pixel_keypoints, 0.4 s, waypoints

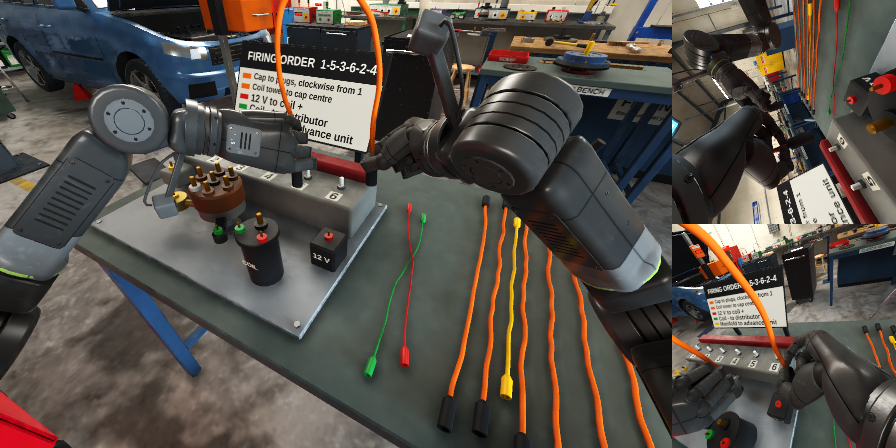R 44 -93 422, -70 24 68, 47 -56 68, 0, tips 18 41 106, 20 59 106, 7 45 63, -10 43 56, -22 42 51. L -56 -109 456, 41 -18 90, -89 -29 35, 0, tips 18 -37 106, 19 -53 108, 7 -45 62, -10 -43 56, -22 -42 51. Base. Head 0 30. Camera 444, 0 -76 -64

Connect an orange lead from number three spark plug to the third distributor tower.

R605349501t502513492i501490496m500500500r500501499l500500500 L416394501458397503472401499t501487493i502513492m500500500r500500500l500500500 B501516490 E499501
